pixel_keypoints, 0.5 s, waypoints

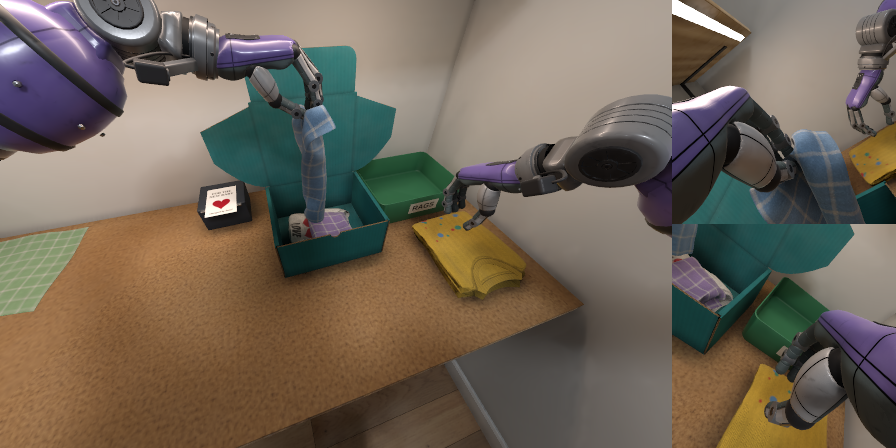R 240 -17 434, -1 69 73, -34 -68 64, 32, tips 15 23 124, 21 71 125, 4 70 125, -13 71 122. L -43 -180 361, 50 46 73, -80 57 19, 0, tips 16 -42 123, 21 -56 125, 4 -57 125, -12 -51 122. Base. Head 0 46. Camera 463, 0 -70 -72

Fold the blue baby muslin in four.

R653403500t500499500i500500500m500499500 L383181381453324405462310401t500490496i499507497m500504499r500500500 B500500500 E500501
